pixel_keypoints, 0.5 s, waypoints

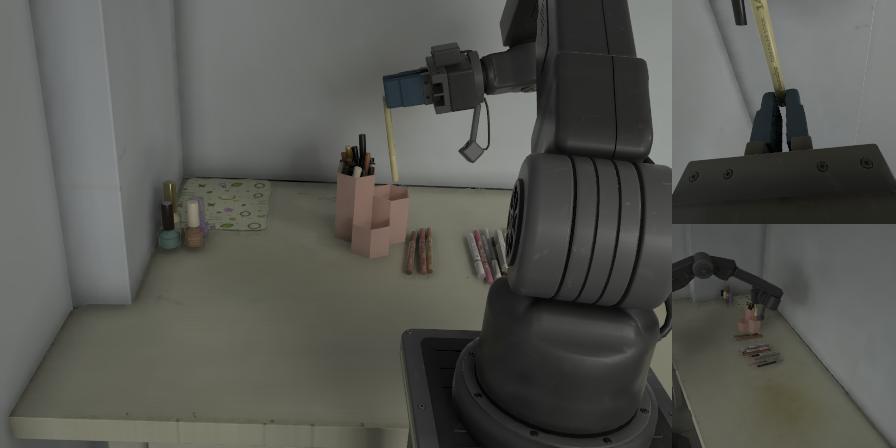R 78 -180 965, -98 15 11, -3 46 -89, 9. Camera 492, 4 -89 -45

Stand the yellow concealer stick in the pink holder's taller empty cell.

R646310513558324512558332516
